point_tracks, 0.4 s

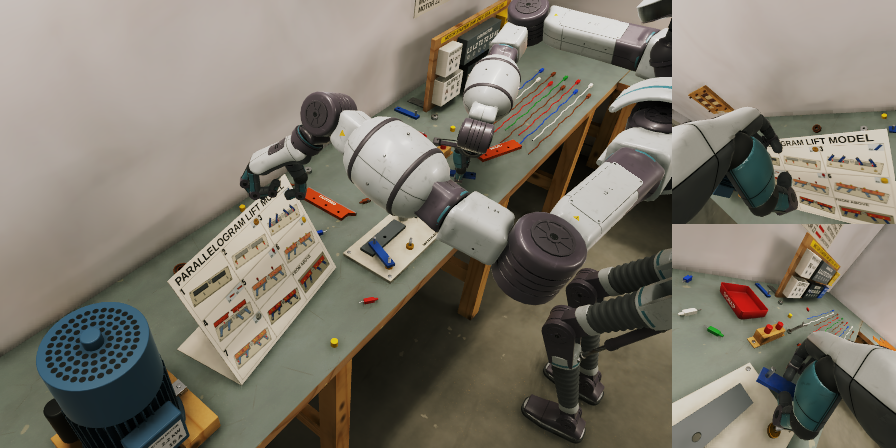R 381 -151 1688, -1 74 67, 26 -65 71, 9, tips 24 37 133, 27 77 135, 9 56 78. L -129 -52 1168, 0 74 67, 100 0 0, 21, tips 24 -29 133, 25 -88 135, 9 -54 92. Base. Camera 1085, 0 -74 -67
0: (464.0, 141.8, 1.607)
1: (457.1, 177.0, 1.678)
2: (458.0, 171.5, 1.699)
3: (0.024, 0.037, 0.133)
4: (0.027, 0.077, 0.135)
5: (0.009, 0.056, 0.078)
10: (270.8, 152.3, 1.087)
11: (284.6, 198.7, 1.168)
12: (265.4, 198.7, 1.168)
13: (0.024, -0.029, 0.133)
14: (0.025, -0.088, 0.135)
15: (0.009, -0.054, 0.092)
base: (0.000, 0.000, 0.000)

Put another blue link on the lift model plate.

0: (455.5, 151.9, 1.591)
1: (448.9, 186.2, 1.664)
2: (449.8, 182.4, 1.678)
3: (0.025, 0.040, 0.132)
4: (0.027, 0.073, 0.134)
10: (271.1, 151.9, 1.088)
11: (284.8, 198.3, 1.168)
12: (265.6, 198.3, 1.168)
13: (0.024, -0.030, 0.133)
